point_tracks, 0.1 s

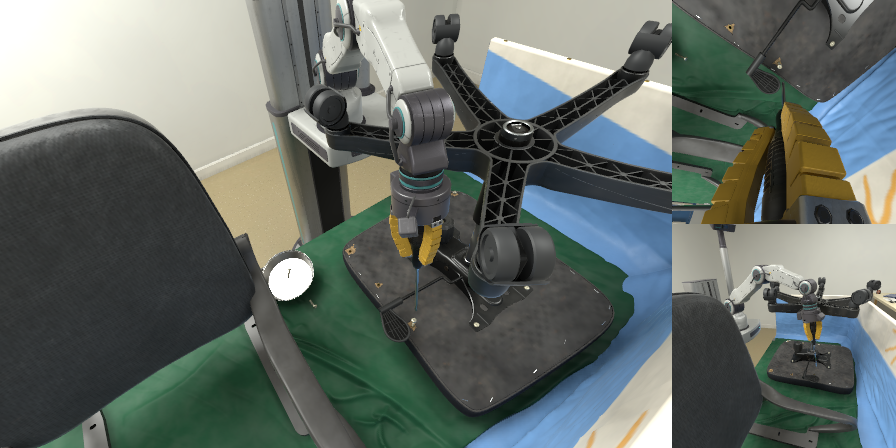R 145 51 581, 13 78 61, 98 -2 -18, 16. Camera 1549, -9 -67 -74
0: (419.2, 195.5, 0.508)
1: (406.7, 252.2, 0.584)
2: (427.6, 252.1, 0.578)

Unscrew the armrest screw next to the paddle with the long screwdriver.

0: (415.3, 158.8, 0.481)
1: (408.4, 226.1, 0.550)
2: (423.4, 226.7, 0.542)
